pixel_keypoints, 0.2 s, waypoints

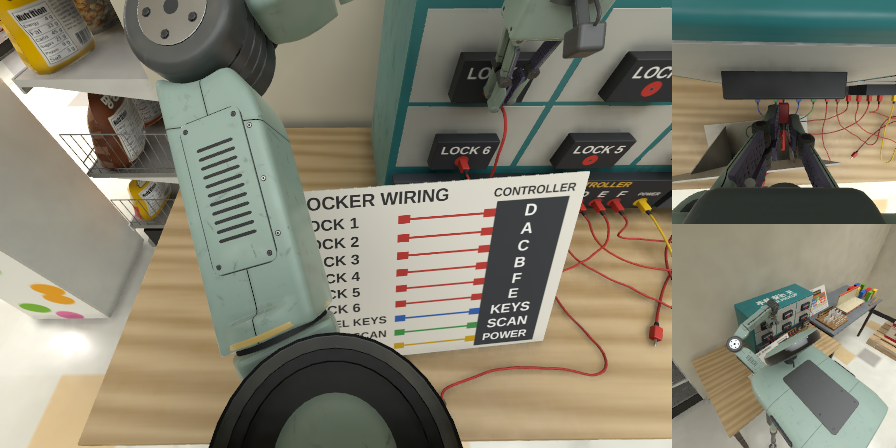R 233 -184 429, 4 40 92, 100 -3 -3, 12. Base. Head 0 53. Camera 561, 0 -60 -80

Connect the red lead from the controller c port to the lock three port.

R712164526655299519669297520 B500500500
